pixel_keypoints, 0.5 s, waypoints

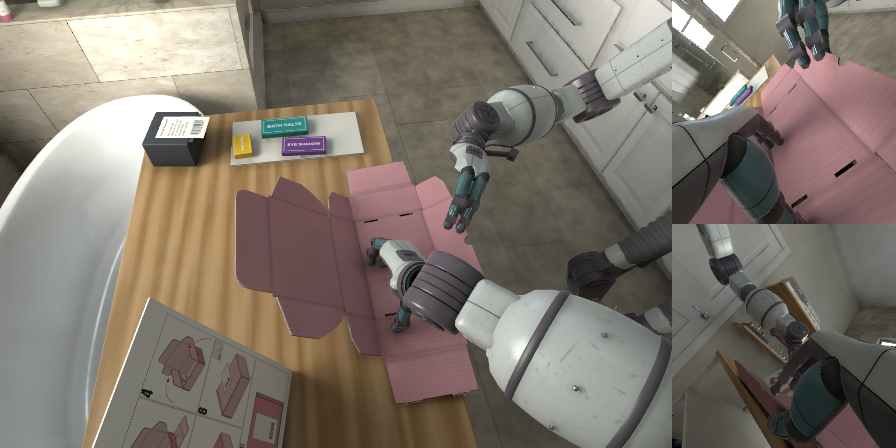R 239 -4 815, -32 94 6, -18 0 -98, 45, tips 23 24 153, 30 89 154, 6 90 154. L 98 126 772, -19 60 78, 17 80 -57, 116, tips 22 10 151, 28 -124 155, 6 -131 155. Base. Camera 723, -2 -59 -81

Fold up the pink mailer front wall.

R609408457588494474588500481t497507500i500500500 L570554519558649519542565510t503499500i502511503 B500500500
